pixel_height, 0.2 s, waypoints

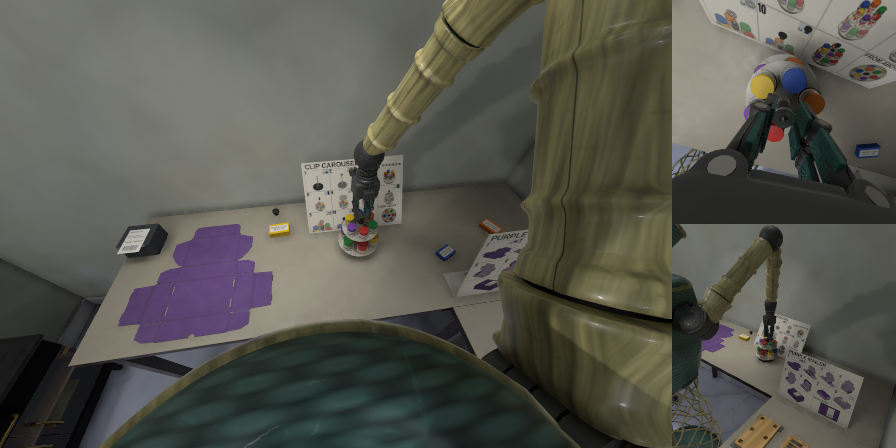R 93 582 559, 0 100 -1, 98 0 20, 26. Base. Camera 781, 0 76 65, 100 0 0

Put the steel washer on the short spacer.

R361211193500500500494 B500500500
